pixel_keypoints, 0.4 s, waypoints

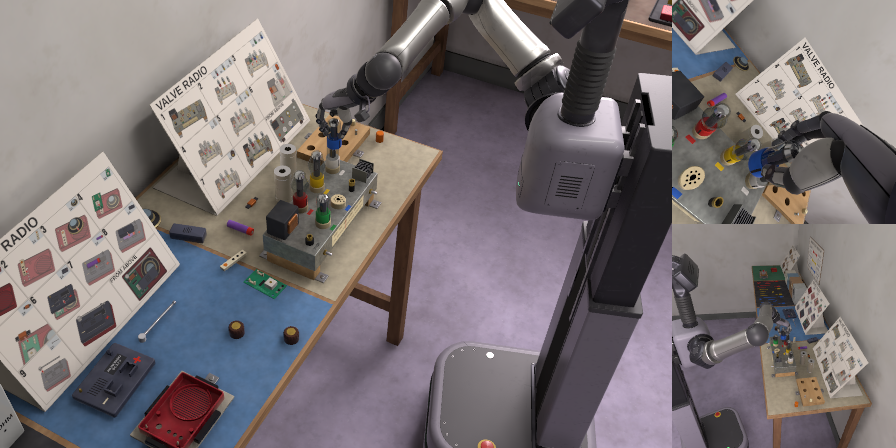R -4 -195 1655, -2 71 71, -89 -34 31, 20, tips 13 23 104, 20 56 105, 5 56 105, -8 36 48. Base. Camera 1289, 1 -71 -71

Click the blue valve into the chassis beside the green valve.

R503354514508421516496419510t502522492i498489497m500489496r500500500 B500500500
